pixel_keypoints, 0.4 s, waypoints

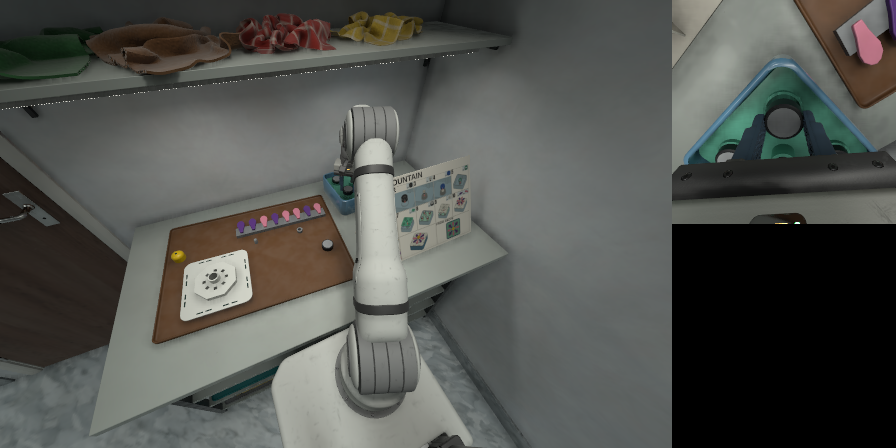R 50 -149 955, 0 68 74, -97 -17 15, 41. Base. Camera 706, 0 -67 -74

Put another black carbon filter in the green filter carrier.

R512415519516454519505451517 B500500500
